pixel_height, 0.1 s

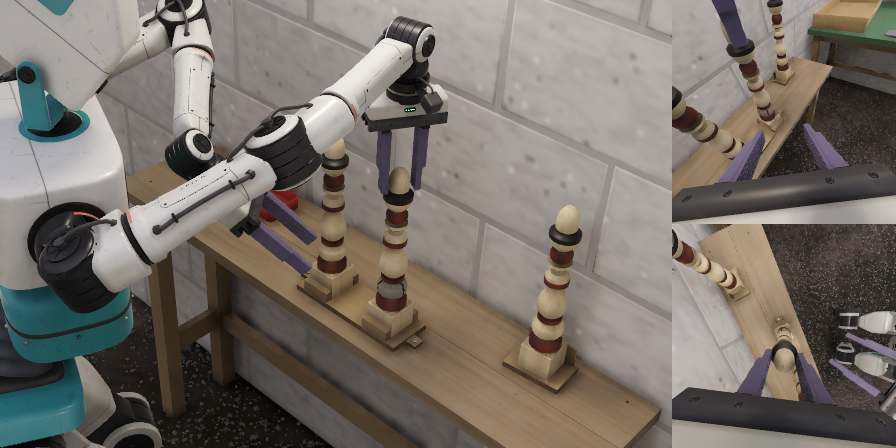R 124 935 1402, 0 100 0, -97 0 -25, 45. L -31 1045 1356, 71 70 -6, -8 0 -100, 72. Base. Camera 1256, 1 59 81, 100 -2 0

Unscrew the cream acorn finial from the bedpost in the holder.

R399182321500534500479
